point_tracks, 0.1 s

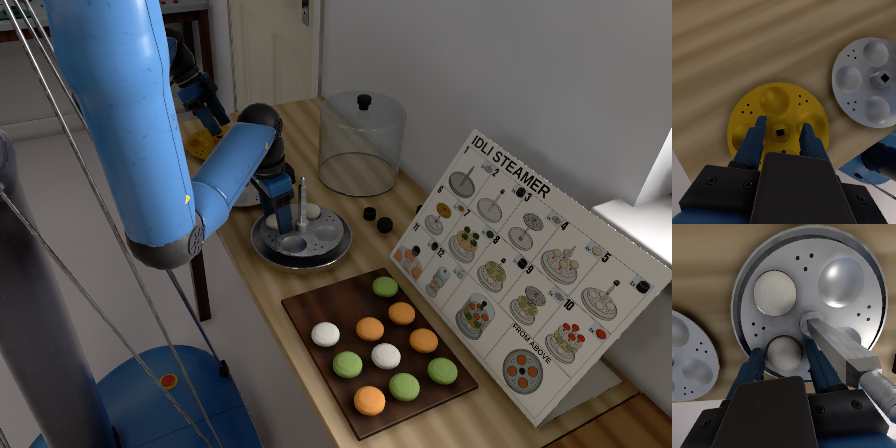R -119 -12 1118, 7 73 68, 54 55 -64, 57. L -293 -248 1375, 44 76 48, -21 60 -77, 46. Base. Camera 744, 5 -78 -63
0: (267.7, 170.1, 1.036)
1: (267.9, 207.1, 1.142)
2: (285.5, 227.3, 1.093)
10: (191.0, 81.9, 1.318)
11: (213.3, 130.3, 1.349)
12: (223.1, 118.1, 1.400)
base: (0.000, 0.000, 0.000)

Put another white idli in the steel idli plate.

0: (267.7, 169.8, 1.036)
1: (267.9, 206.7, 1.142)
2: (285.5, 227.0, 1.093)
10: (191.0, 82.0, 1.317)
11: (213.3, 130.4, 1.349)
12: (223.1, 118.2, 1.400)
